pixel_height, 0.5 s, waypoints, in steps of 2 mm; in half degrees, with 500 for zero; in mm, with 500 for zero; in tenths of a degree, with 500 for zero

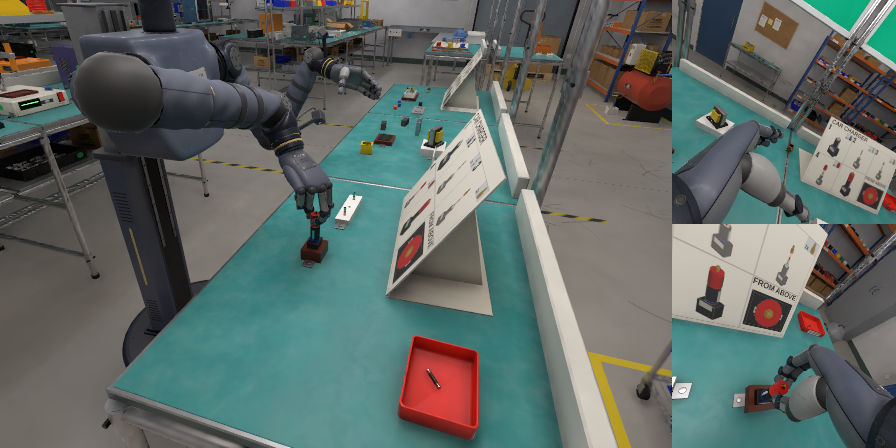R -33 386 674, 1 100 1, 68 0 -73, 12, tips 15 33 124, 24 60 126, 6 59 125, -11 43 56, -22 42 51. L 77 237 1181, 21 40 -89, -98 2 -21, 96, tips 15 12 123, 21 -106 124, 4 -106 125, -13 -107 122, -28 -104 102. Base. Camera 1284, 1 51 86, 100 -3 0

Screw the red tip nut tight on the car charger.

R314215449499518501505t500497500i500503500m500503500r500500500l501499501 L359089523500500500500 B500500500
